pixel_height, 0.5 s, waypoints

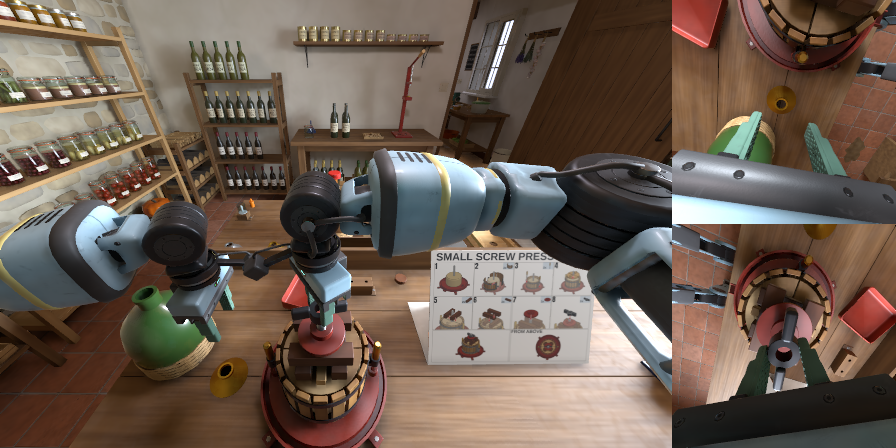R -28 347 242, 0 100 0, -56 0 83, 35. L -222 396 252, -1 100 0, 0 0 -100, 55. Base. Camera 636, 0 57 83, 100 0 0

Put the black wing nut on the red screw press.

R319309284500500500490 L220318241500500500500 B500500500
